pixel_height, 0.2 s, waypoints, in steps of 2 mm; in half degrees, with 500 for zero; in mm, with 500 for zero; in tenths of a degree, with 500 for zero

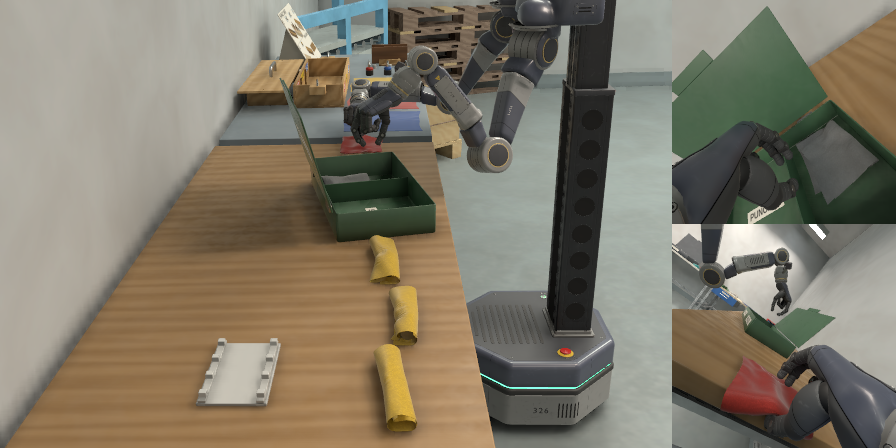R 53 674 2351, -8 78 -62, -10 -63 -77, 47, tips 15 12 125, 24 76 126, 6 72 126, -10 40 66, -22 39 59. L 67 555 1888, -8 100 -1, 98 9 17, 25, tips 15 -27 124, 24 -67 125, 6 -67 125, -10 -40 66, -21 -39 59. Base. Camera 1542, -1 38 92, 100 4 0

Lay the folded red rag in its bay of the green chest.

R360135432500500500491t500503500i500494500m500494500r500500500l500500500 L369139494500500500499t500500500i500499500m500500500r500500500l500500499 B500500500
